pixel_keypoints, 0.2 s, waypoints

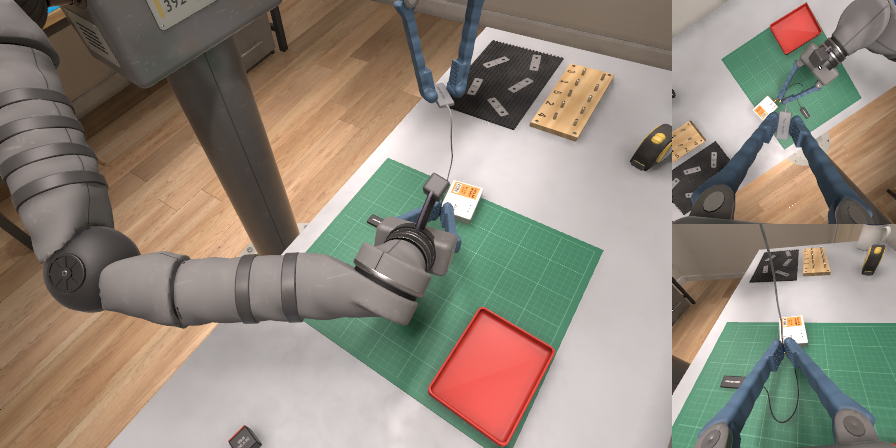R 166 -19 658, 45 -33 83, 89 27 -37, 2. L 136 -176 526, 16 79 59, -98 21 -2, 18. Camera 594, -12 -58 -81

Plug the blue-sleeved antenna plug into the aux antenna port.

R572520504594483499605485499 L591169559587318552602314551
